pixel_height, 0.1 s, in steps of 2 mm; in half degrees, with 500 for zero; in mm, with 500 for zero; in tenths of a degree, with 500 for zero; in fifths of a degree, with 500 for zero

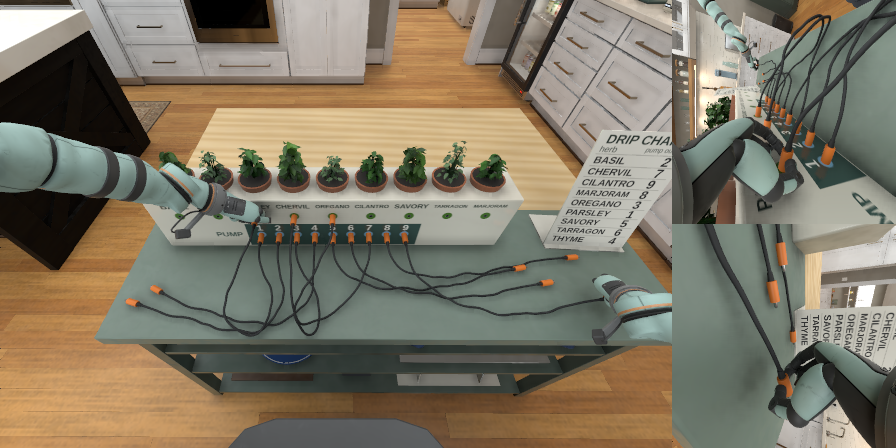R 608 604 297, 64 77 2, -4 1 100, 2, tips 14 29 89, 16 49 91, 6 37 53. L -187 519 459, 7 86 50, -99 0 14, 3, tips 18 -28 90, 16 -50 91, 6 -38 52. Base. Head 0 45. Camera 1411, 0 76 65, 100 0 0

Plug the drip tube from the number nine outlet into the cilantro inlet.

R589291411499483502498t502515492i503485490m500500500 L255217451500499500502t500502500i501498500m500500500 B500500500
